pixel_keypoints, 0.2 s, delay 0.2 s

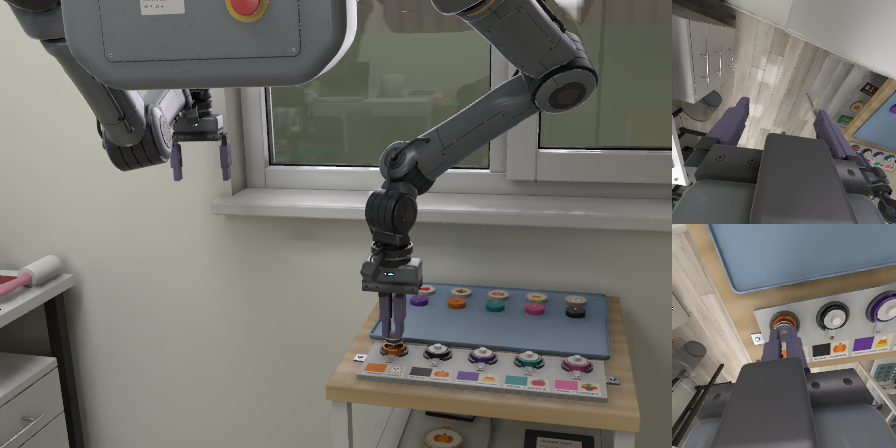R 99 179 1335, 3 96 27, 96 4 -28, 12. L -280 -104 1622, 4 96 27, 99 0 -13, 94. Base. Camera 586, -4 -96 -27

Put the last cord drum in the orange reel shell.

R555558501549655500564656501 L361339500 B500500500
